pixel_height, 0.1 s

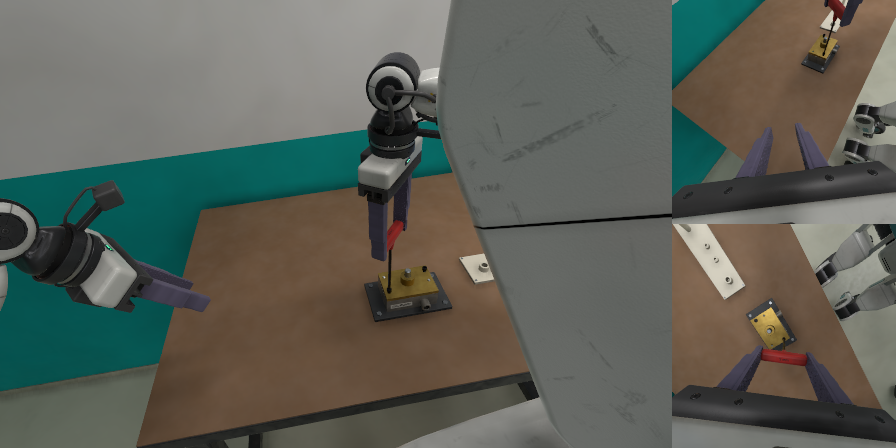R 62 395 466, 0 100 0, -52 0 -86, 77. L -260 404 368, 36 85 40, 74 0 -67, 42. Base. Camera 586, -5 61 79, 100 8 0

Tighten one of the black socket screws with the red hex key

R389237189500500500490 L190293182 B500500500
